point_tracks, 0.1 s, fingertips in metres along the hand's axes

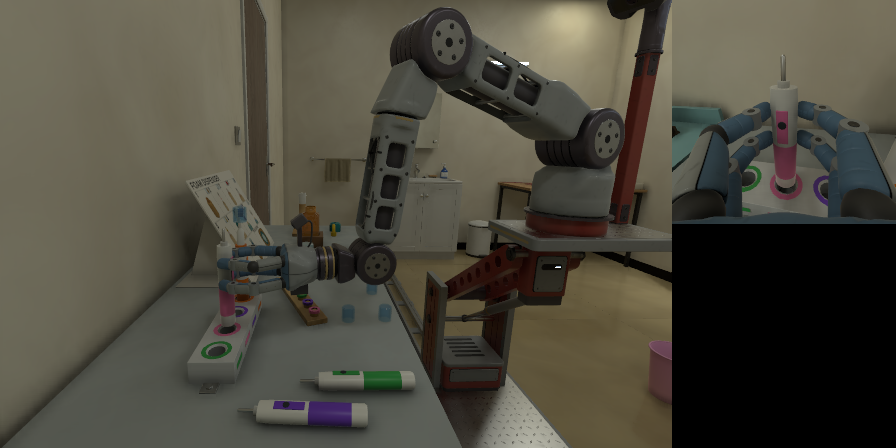R -181 78 598, -98 5 -21, -22 -20 95, 23, tips 18 -19 146, 18 20 146, -18 20 146, -18 -19 146. Camera 347, 2 -98 -21
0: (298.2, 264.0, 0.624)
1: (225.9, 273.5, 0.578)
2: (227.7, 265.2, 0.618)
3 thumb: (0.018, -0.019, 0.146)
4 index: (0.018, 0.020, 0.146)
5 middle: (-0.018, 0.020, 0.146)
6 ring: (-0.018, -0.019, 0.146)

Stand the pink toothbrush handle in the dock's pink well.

0: (298.2, 270.0, 0.627)
1: (226.6, 277.7, 0.587)
2: (227.6, 271.9, 0.613)
3 thumb: (0.018, -0.006, 0.141)
4 index: (0.018, 0.001, 0.139)
5 middle: (-0.018, 0.001, 0.139)
6 ring: (-0.018, -0.001, 0.139)
